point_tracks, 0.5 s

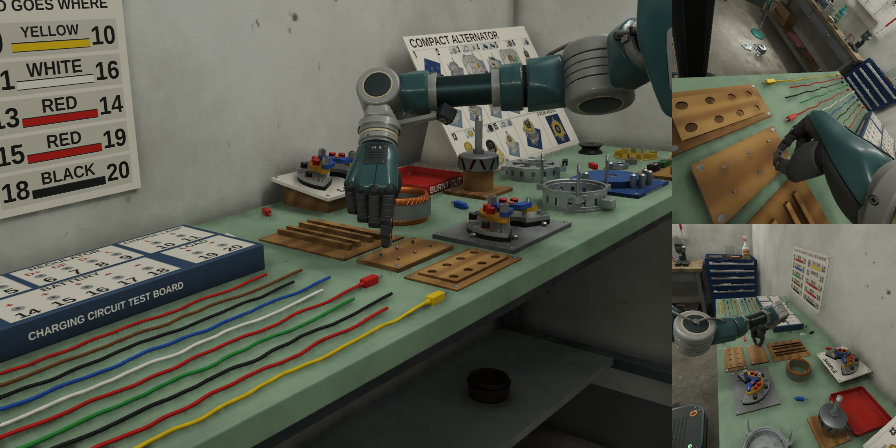R 74 18 1195, 4 96 27, -18 27 -95, 1, tips 15 35 124, 16 58 126, 7 44 66, -10 41 59, -21 40 53. Base. Camera 368, -4 -96 -27
0: (382.5, 155.6, 1.163)
1: (385.4, 233.1, 1.205)
2: (383.6, 237.1, 1.185)
3: (0.015, 0.035, 0.124)
4: (0.016, 0.058, 0.126)
5: (0.007, 0.044, 0.066)
6: (-0.010, 0.041, 0.059)
7: (-0.021, 0.040, 0.053)
base: (0.000, 0.000, 0.000)

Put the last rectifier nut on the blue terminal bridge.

0: (425.1, 116.4, 1.187)
1: (426.9, 194.0, 1.227)
2: (426.0, 197.0, 1.208)
3: (0.016, 0.044, 0.121)
4: (0.018, 0.047, 0.122)
5: (0.007, 0.045, 0.062)
6: (-0.010, 0.042, 0.057)
7: (-0.021, 0.041, 0.052)
